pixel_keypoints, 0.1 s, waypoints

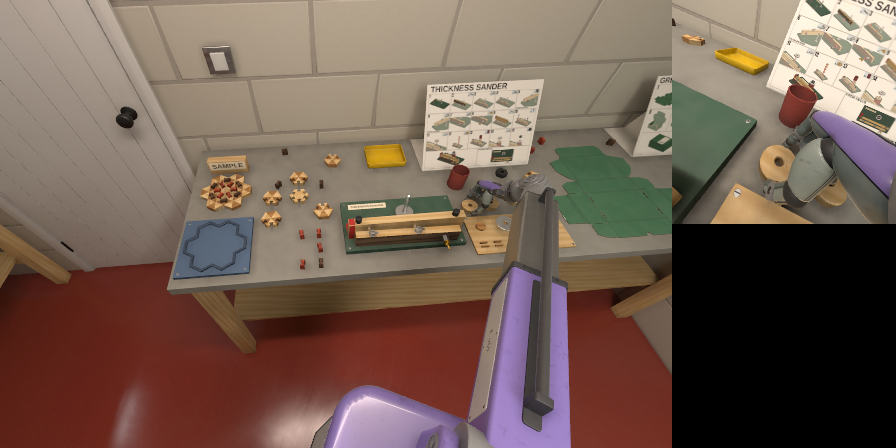R 463 -68 1067, -34 59 73, -10 -79 60, 25, tips 15 13 122, 15 75 123, 7 32 74, -8 28 68, -16 30 59. Base. Camera 828, 0 -60 -80

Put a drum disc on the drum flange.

R659425482636468487632458479t501518497i502479497m500500497r500500498l500501499 B500500500
